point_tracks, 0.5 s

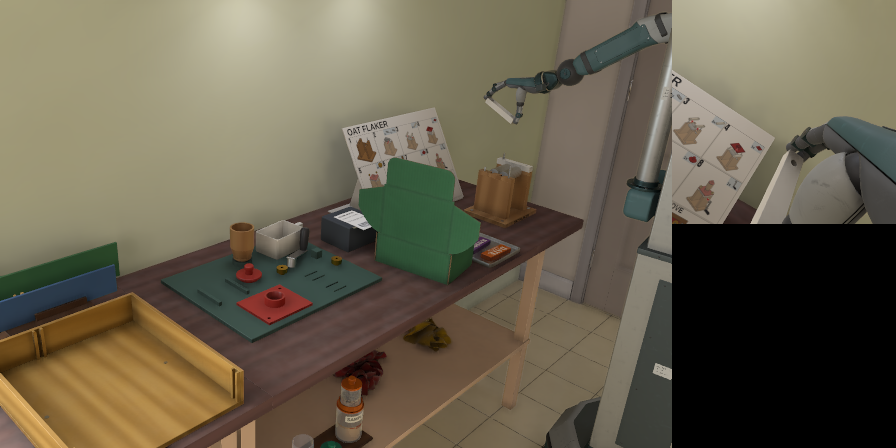R 513 -357 2080, -42 74 53, -56 -67 49, 96, tips 15 -18 120, 21 111 122, 4 110 124. Base. Camera 1613, 5 -92 -40
0: (522.3, 74.7, 2.016)
1: (513.3, 118.9, 2.051)
2: (487.9, 97.0, 2.108)
3: (0.015, -0.018, 0.120)
4: (0.021, 0.111, 0.122)
5: (0.004, 0.110, 0.124)
base: (0.000, 0.000, 0.000)

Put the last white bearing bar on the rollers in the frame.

0: (510.1, 107.0, 2.012)
1: (514.5, 151.3, 2.022)
2: (482.8, 138.7, 2.092)
3: (0.014, -0.012, 0.121)
4: (0.021, 0.101, 0.125)
5: (0.004, 0.106, 0.125)
